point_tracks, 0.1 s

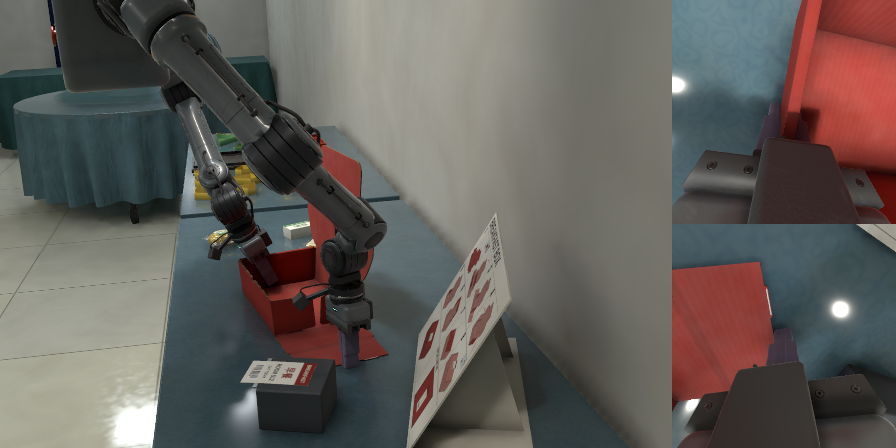R 27 259 1466, 6 97 23, 42 18 -89, 0. L -160 129 1862, 41 82 41, 36 27 -89, 13. Base. Camera 1479, -4 -95 -30
0: (345.8, 299.5, 1.439)
1: (347.1, 357.9, 1.475)
2: (351.7, 361.5, 1.457)
10: (245.7, 236.1, 1.813)
11: (270.5, 278.8, 1.847)
12: (266.5, 274.3, 1.877)
base: (0.000, 0.000, 0.000)

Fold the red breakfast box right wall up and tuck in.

0: (345.0, 298.7, 1.442)
1: (346.3, 357.0, 1.479)
2: (350.9, 360.6, 1.461)
10: (245.9, 240.4, 1.815)
11: (271.3, 281.4, 1.855)
12: (268.4, 278.1, 1.876)
